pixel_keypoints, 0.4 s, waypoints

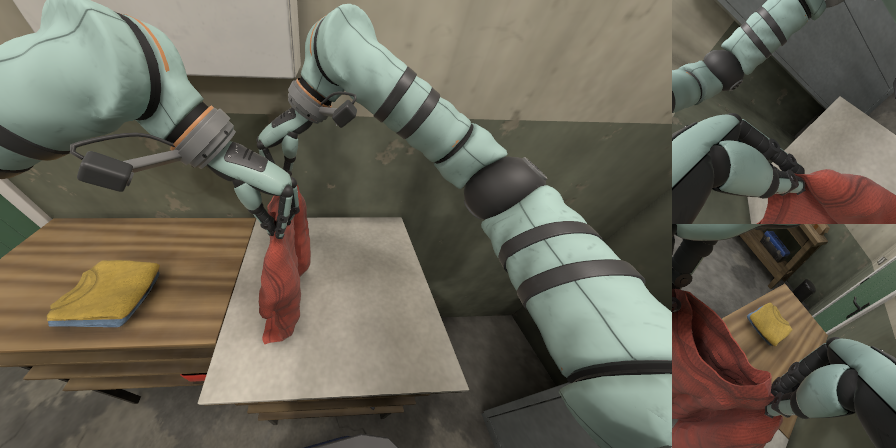R -91 -81 394, -1 73 69, -100 5 -6, 0, tips 11 36 105, 19 44 106, 4 44 106. L -81 6 302, -1 73 68, -100 5 -7, 0, tips 13 -35 106, 19 -44 106, 2 -40 105. Base. Head -12 33. Camera 510, 4 -73 -68

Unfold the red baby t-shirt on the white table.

R470359598481454577470454577t504527488i497484492m500491495 L470422634468529600485527601t503473488i496518492m502507497 B500500500
